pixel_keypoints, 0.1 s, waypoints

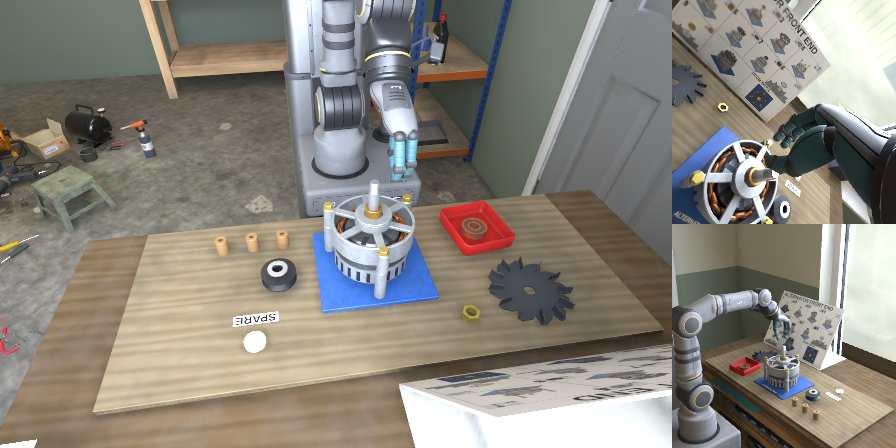R 85 -78 549, -1 75 66, 10 66 -75, 19, tips 13 23 104, 20 55 105, 6 55 105. Base. Camera 527, -1 -74 -67

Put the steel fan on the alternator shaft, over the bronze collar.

R624354531603457523609479529t500503500i500498500m500499500 B500500500
